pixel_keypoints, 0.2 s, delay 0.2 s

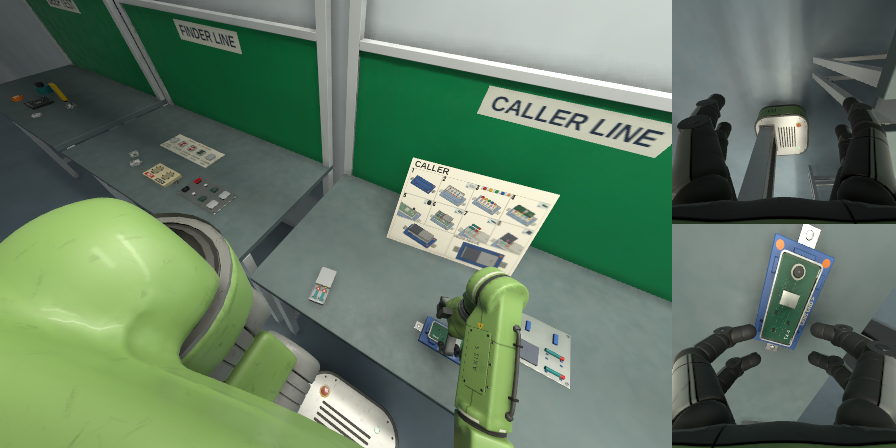R 291 283 633, 0 62 78, -21 76 -61, 55, tips 18 -36 135, 18 35 136, -18 36 135, -18 -36 136. L -493 202 671, 0 63 78, 61 -62 50, 126, tips 18 74 147, 18 -74 147, -18 -74 147, -18 74 147. Base. Camera 747, 0 -62 -78

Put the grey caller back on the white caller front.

R583605556566608551577652547t500500500i500501500m500501500r500499500 L295577500348578500297638500
